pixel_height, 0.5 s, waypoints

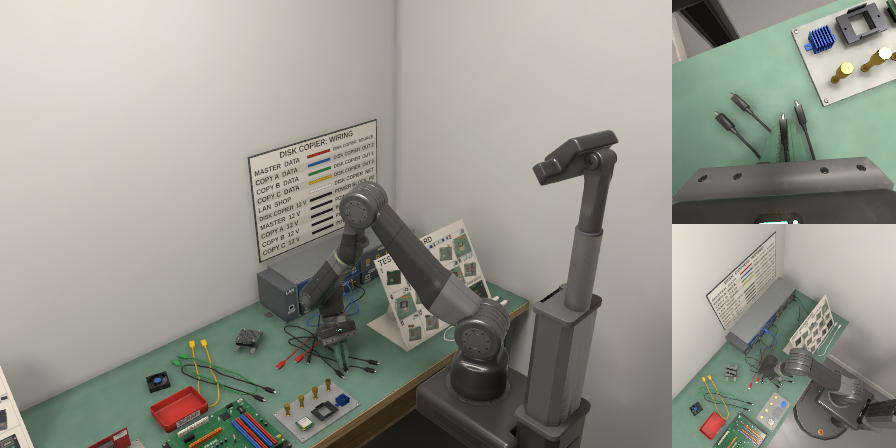R -23 1171 1424, 18 91 -38, -91 1 -41, 10. Base. Camera 1189, -2 44 90, 100 4 0

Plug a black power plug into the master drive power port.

R342363015500500501490 B500500500
